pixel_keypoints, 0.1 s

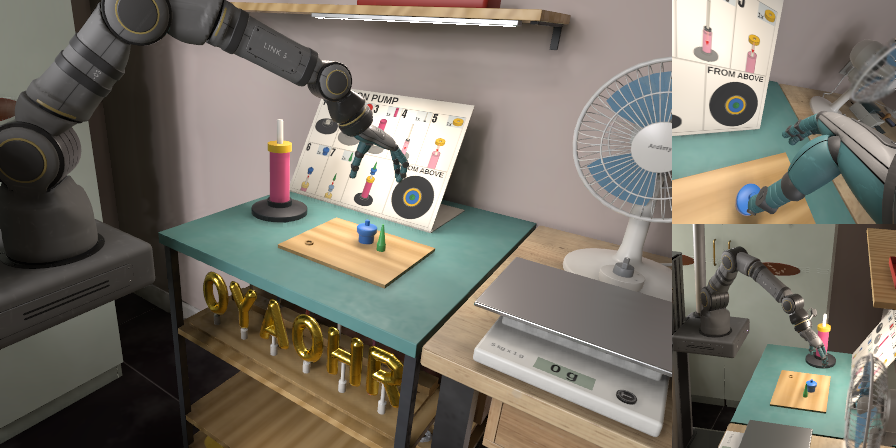R 79 -99 966, -7 81 58, 100 3 9, 78, tips 13 -6 104, 18 85 105, 4 85 105. Base. Camera 1300, 5 -92 -38

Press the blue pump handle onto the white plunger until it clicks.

R552365485514446483565445499t500500500i500500500m500500500 B500500500
